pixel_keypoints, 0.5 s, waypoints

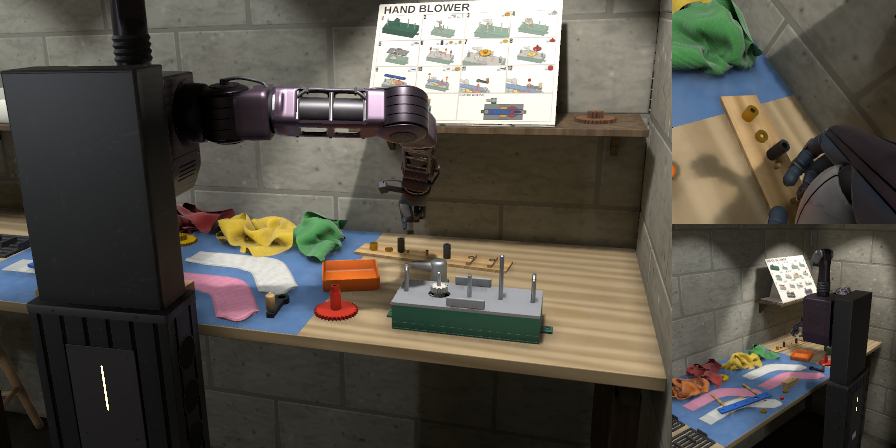R 165 22 1597, 3 97 25, -4 -25 97, 11, tips 14 22 89, 15 54 89, 6 36 61, -8 34 54, -18 33 49. Base. Camera 579, -4 -96 -29

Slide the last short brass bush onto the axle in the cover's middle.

R553446560555520561553513563t500497501i499507502m500500501r500500501l500500501 B500500500
